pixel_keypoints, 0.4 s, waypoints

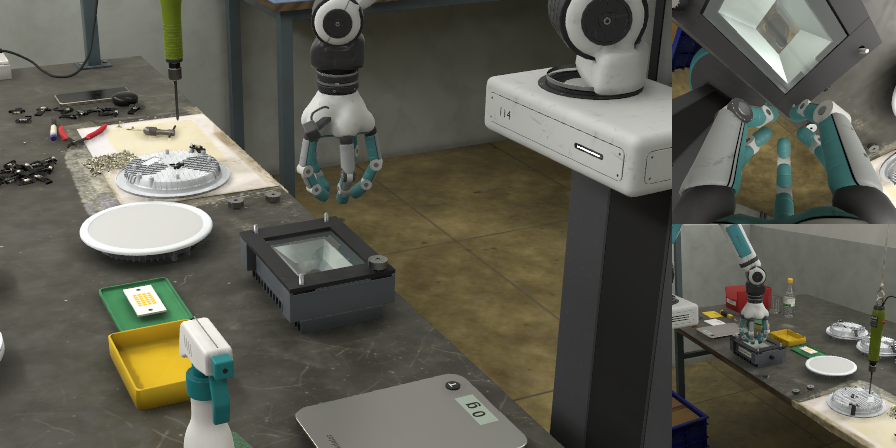R 3 -52 1634, 0 92 39, -25 -38 89, 34, tips 0 -25 146, 24 -8 146, 15 20 146, -15 20 146, -24 -7 146. Camera 716, 0 -92 -39

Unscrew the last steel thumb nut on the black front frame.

R523354445516489444527466448t500500500i501500500m501500500r501500500l500500500
